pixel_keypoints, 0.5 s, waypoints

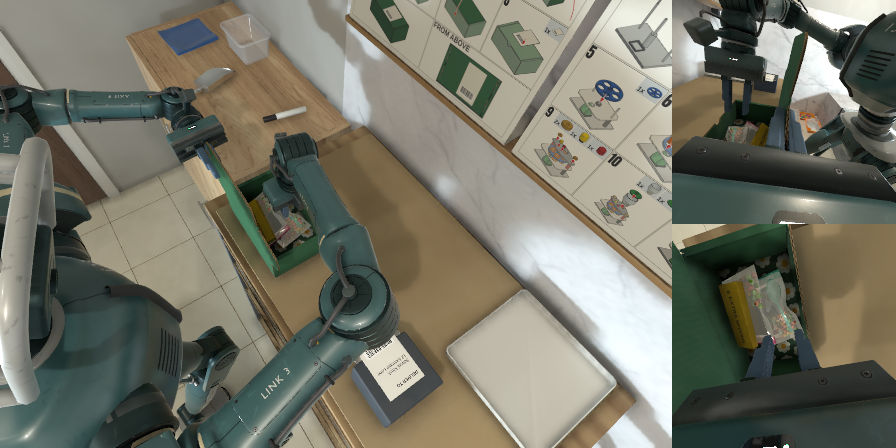R -93 -36 856, -12 39 91, 83 -46 31, 30. L -241 -110 812, 55 75 -36, -83 48 -27, 2. Base. Camera 815, 2 -53 -85

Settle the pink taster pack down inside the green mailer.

R464440535456484534467476526 L357360500378421501386416499 B500500500
